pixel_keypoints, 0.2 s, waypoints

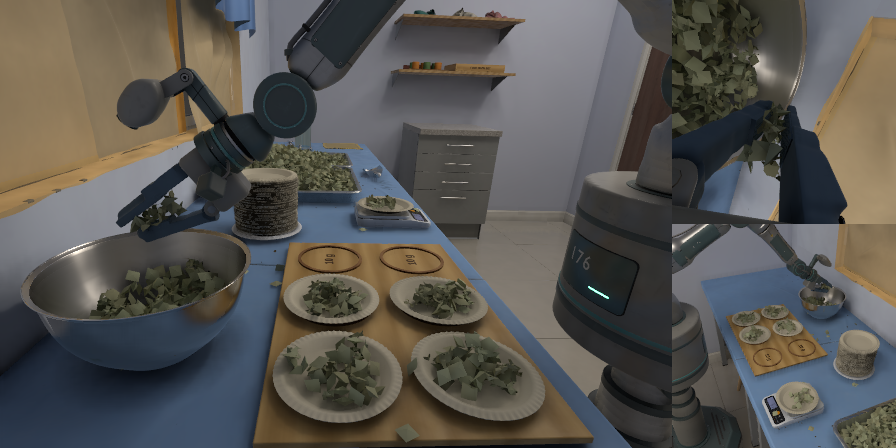R -265 -6 490, -82 57 11, -56 -75 -34, 13. Base. Camera 342, 3 -94 -33

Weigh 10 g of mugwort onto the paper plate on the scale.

R383397567325483571310459577 B500500500
